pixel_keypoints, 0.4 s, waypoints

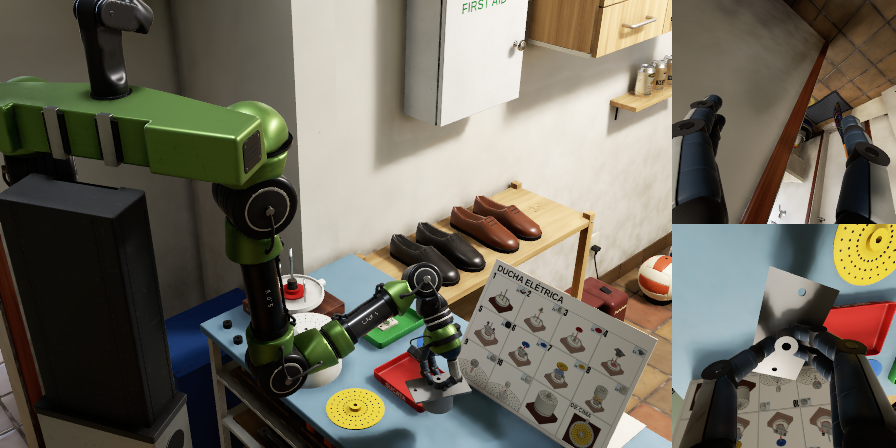R 223 338 1690, 1 86 51, -60 -40 69, 13, tips 0 -15 144, 12 16 145, -12 14 145. L -836 -44 2183, -20 56 81, -37 72 -59, 126, tips 0 75 145, 12 -74 147, -12 -74 147. Base. Camera 2129, -2 -87 -49

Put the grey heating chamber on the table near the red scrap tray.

R613714507612781509606773504t500508497i500491497m500493497 L196437500185503500216448500 B500500500
